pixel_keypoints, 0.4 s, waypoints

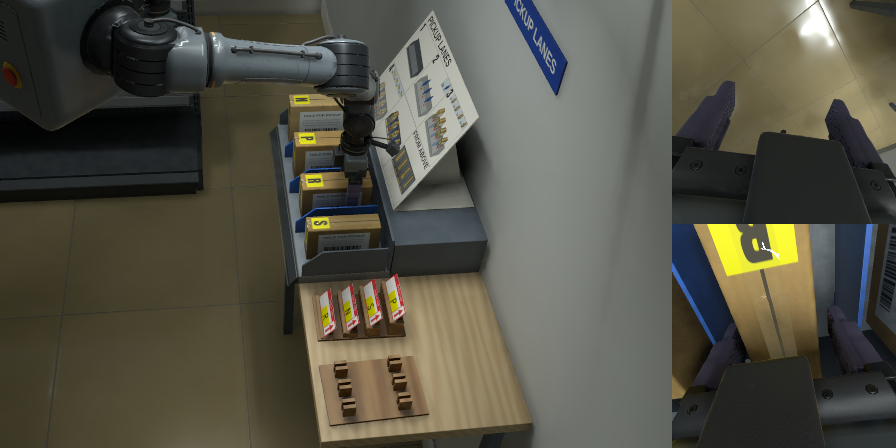R 30 -86 1925, -10 71 70, -14 -70 70, 84. L -463 -458 2165, -7 70 71, 78 48 -40, 94. Base. Camera 1397, 7 -70 -71

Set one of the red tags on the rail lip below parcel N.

R514362478512443479506402478 L322182500 B500500500
